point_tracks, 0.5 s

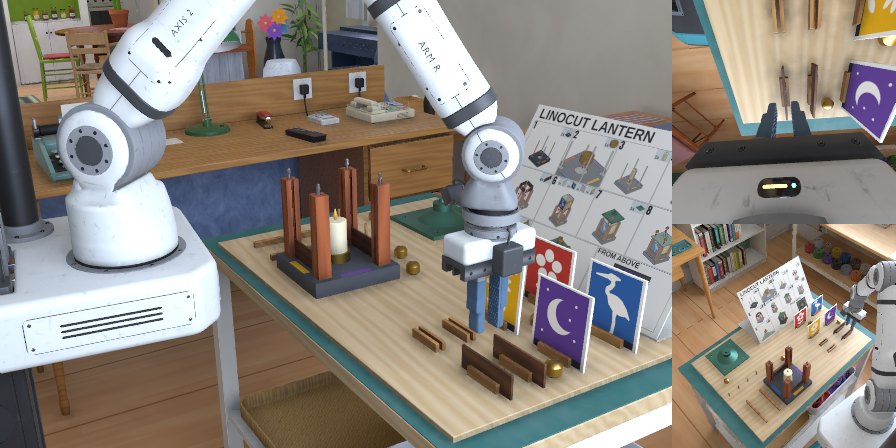R 193 122 985, 2 94 34, 87 -18 45, 20. Base. Camera 1368, -3 -94 -33
0: (489.1, 230.4, 0.945)
1: (472.8, 321.8, 0.976)
2: (497.2, 314.4, 0.994)
base: (0.000, 0.000, 0.000)

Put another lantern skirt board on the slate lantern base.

0: (495.0, 255.1, 0.946)
1: (479.1, 346.0, 0.976)
2: (503.4, 338.0, 0.994)
